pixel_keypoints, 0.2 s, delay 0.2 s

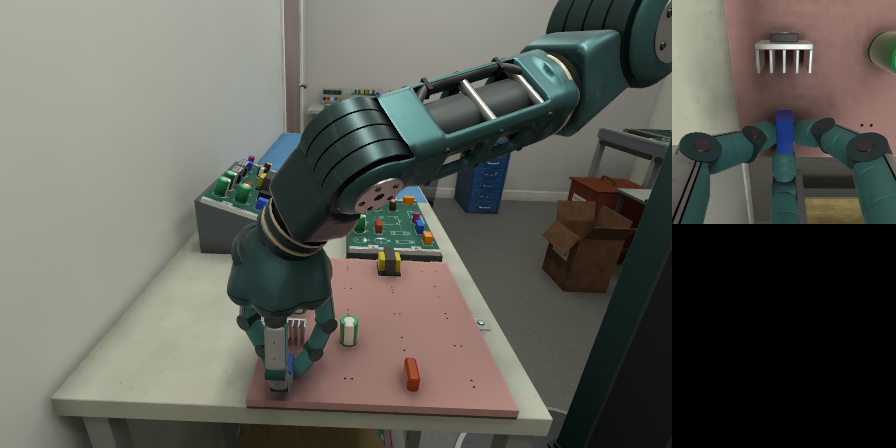R -53 149 394, -3 92 40, 85 23 -47, 11, tips 0 -14 153, 13 8 153, -11 6 152. Base. Camera 1100, 3 -92 -40

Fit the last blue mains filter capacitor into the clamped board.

R450523492444672488460684499t500508496i490495495m507496496
